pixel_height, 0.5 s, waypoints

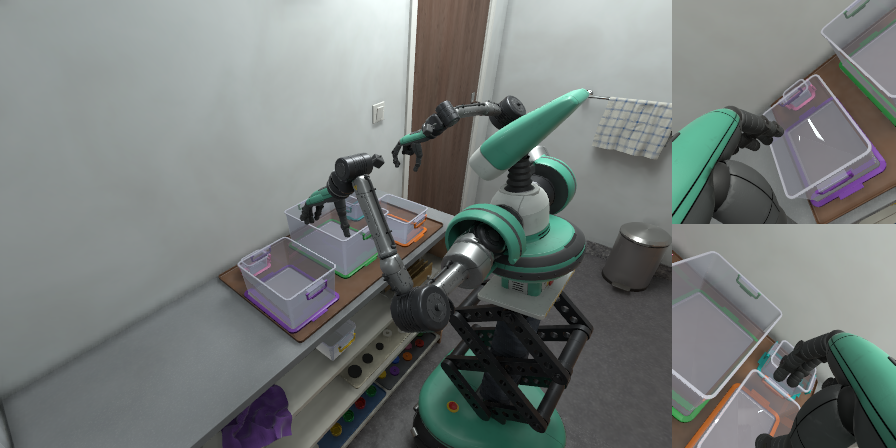R 214 522 1182, -8 100 3, -83 -8 56, 52, tips 15 12 125, 24 77 126, 7 80 125, -10 40 66, -21 39 59. L -44 505 794, 0 100 0, 71 0 -70, 96, tips 15 12 123, 21 -106 124, 4 -106 125, -13 -107 122, -28 -104 102. Base. Camera 866, -3 54 84, 100 6 0

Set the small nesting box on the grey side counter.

R394167289504476511483t500507500i500494500m500493500r500499500l500500500 L329224360 B500500500
